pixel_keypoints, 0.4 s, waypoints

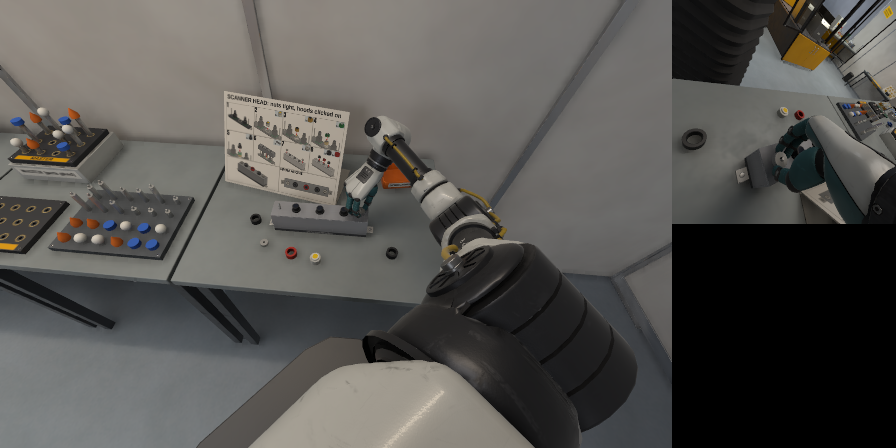R 73 -41 811, 0 61 80, -78 50 -38, 17, tips 14 30 124, 24 63 125, 6 62 126, -10 43 56, -22 42 51. Base. Head -41 53. Camera 1539, 0 -60 -80

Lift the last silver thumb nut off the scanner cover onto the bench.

R527433497527474494521480501t500512497i499496499m500494497r499500500l500500500 B500500500
